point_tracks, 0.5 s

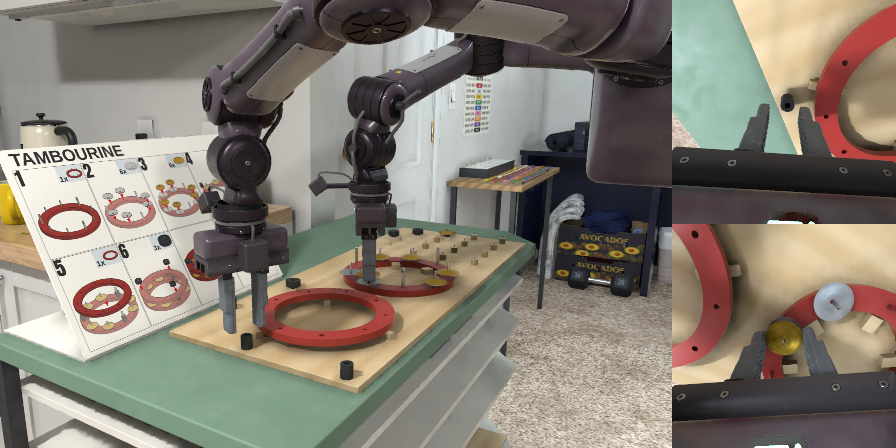R 56 78 972, 0 98 22, 2 -22 98, 39. L -119 125 741, 0 98 22, 83 -12 54, 30. Base. Camera 334, 0 -98 -22
0: (368.4, 199.6, 0.946)
1: (368.3, 273.9, 0.943)
2: (367.2, 263.7, 1.001)
10: (240.1, 229.0, 0.715)
11: (260.8, 314.6, 0.755)
12: (225.5, 322.6, 0.728)
base: (0.000, 0.000, 0.000)

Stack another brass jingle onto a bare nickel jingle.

0: (368.5, 204.3, 0.948)
1: (368.1, 277.6, 0.950)
2: (367.2, 268.9, 0.998)
10: (240.2, 229.0, 0.715)
11: (260.8, 314.6, 0.755)
12: (225.5, 322.6, 0.728)
